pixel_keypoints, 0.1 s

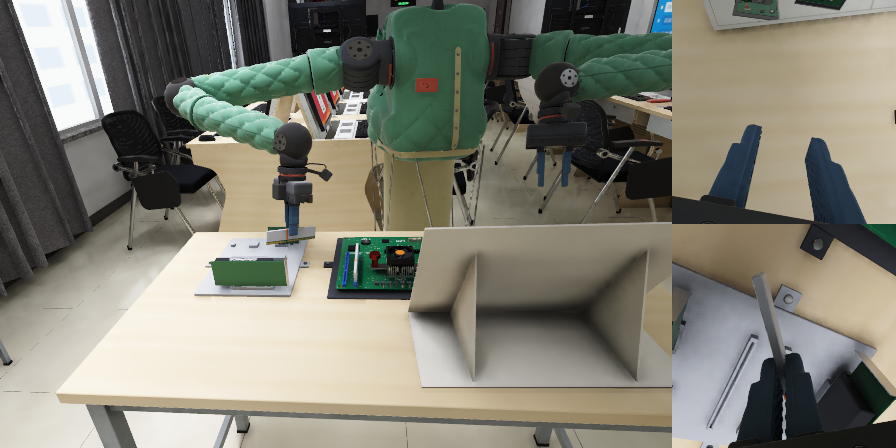R -107 14 986, -4 97 23, 57 21 -79, 5. L 469 -93 887, -2 100 4, -92 -4 38, 34. Base. Camera 1325, -5 -90 -43

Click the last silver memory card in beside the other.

R465433491463508487467509495 L717352500700435500728435500 B500500500
